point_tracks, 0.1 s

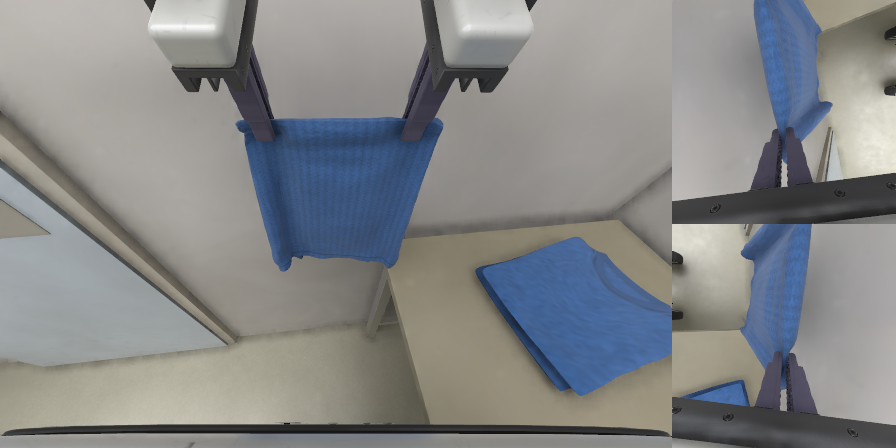R 100 -129 327, 0 31 95, 0 -95 31, 8. L -95 -129 327, 0 31 95, 0 95 -31, 7. Base. Head 0 50. Camera 1369, 0 -64 -77
0: (451.5, 31.4, 0.213)
1: (411.7, 134.9, 0.323)
2: (409.8, 117.5, 0.331)
10: (225.6, 31.2, 0.213)
11: (262.7, 134.8, 0.323)
12: (264.5, 117.6, 0.331)
base: (0.000, 0.000, 0.000)
head: (0.001, 0.873)

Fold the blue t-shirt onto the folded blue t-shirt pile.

0: (452.1, 30.9, 0.212)
1: (411.9, 133.6, 0.323)
2: (410.1, 118.2, 0.330)
10: (225.4, 30.9, 0.212)
11: (262.6, 134.0, 0.323)
12: (264.3, 118.2, 0.330)
